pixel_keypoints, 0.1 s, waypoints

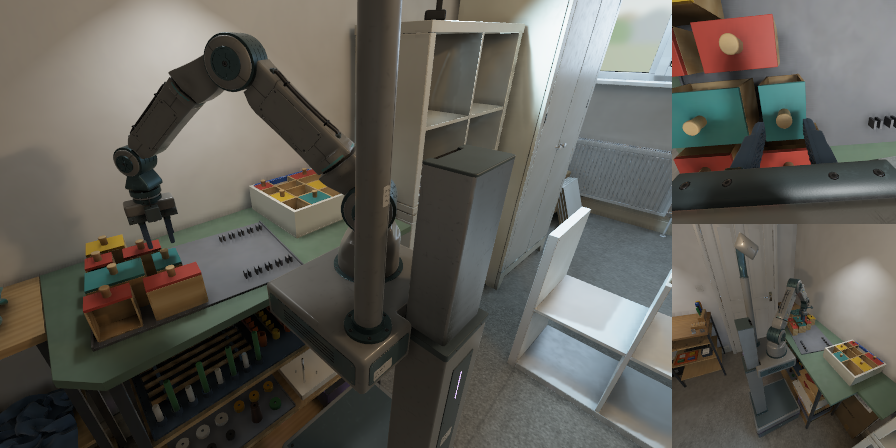R -466 44 892, 1 88 48, 84 -27 48, 42. Base. Camera 617, -2 -88 -48

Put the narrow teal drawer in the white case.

R313464501312530502338519502 B500500500
